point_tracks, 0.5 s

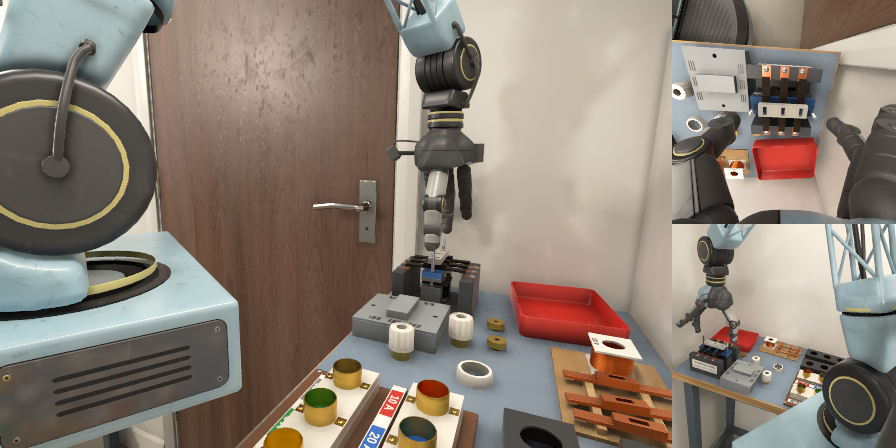R 190 10 671, 1 98 18, 43 -17 89, 120, tips 0 -72 176, 30 122 159, 0 71 178, -30 124 157. Camera 264, 0 -99 -17
0: (442.6, 161.4, 0.649)
1: (431.8, 236.2, 0.609)
2: (446.0, 222.1, 0.733)
3: (0.000, -0.072, 0.176)
4: (0.030, 0.122, 0.159)
5: (0.000, 0.071, 0.178)
6: (-0.030, 0.124, 0.157)

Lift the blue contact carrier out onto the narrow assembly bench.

0: (441.9, 177.3, 0.653)
1: (430.5, 253.0, 0.611)
2: (446.0, 235.4, 0.739)
3: (0.000, -0.074, 0.176)
4: (0.030, 0.125, 0.157)
5: (0.000, 0.073, 0.178)
6: (-0.030, 0.125, 0.157)
